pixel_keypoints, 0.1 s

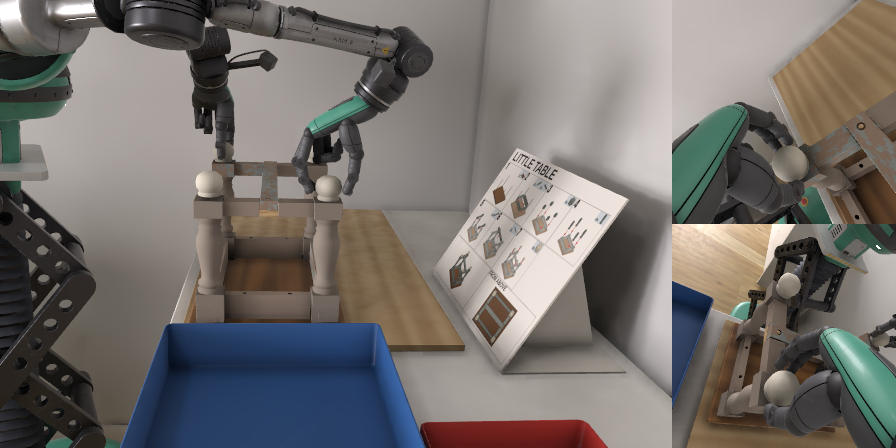R -10 -58 970, -3 96 27, -98 -9 20, 41, tips 15 19 125, 24 75 126, 6 75 126, -10 41 64, -21 39 58. L -215 -142 1236, -4 96 27, 7 27 -96, 41, tips 15 -19 124, 24 -75 126, 6 -74 125, -10 -40 62, -21 -39 58. Base. Camera 459, 4 -96 -27

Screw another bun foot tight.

R494319500509442501476439499t500504500i500494500m500494500r500500501l500500502 L386290500385390503388384496t500496500i500507499m500505500r500500503l500500502 B500500500
